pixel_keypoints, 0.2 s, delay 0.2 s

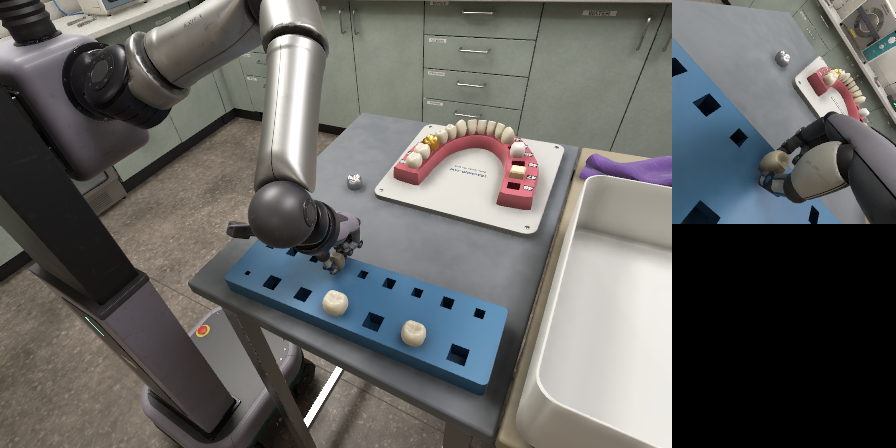R 3 54 588, 13 73 67, 48 -64 60, 9, tips 13 24 105, 12 55 105, 5 37 62, -9 34 55. Base. Camera 477, -13 -73 -67

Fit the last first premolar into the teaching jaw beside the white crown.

R486431460495538470502524462t501511497i501489497m500500495r500500496 B500500500
